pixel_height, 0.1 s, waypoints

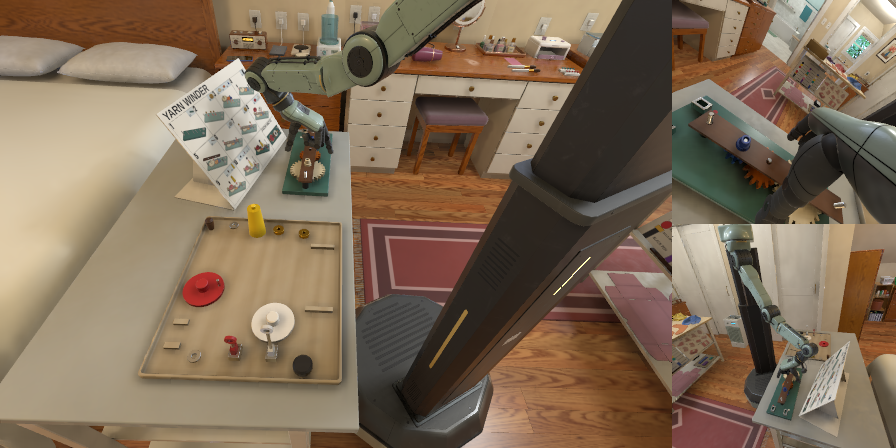R -57 558 907, 1 100 1, 100 -1 -3, 83, tips 20 -13 147, 19 125 148, 8 52 90, -13 48 80. Base. Camera 630, 4 70 71, 100 -5 0

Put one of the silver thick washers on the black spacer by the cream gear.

R300143095500487500476t500517501i500481501m500500500r500500500 B500500500
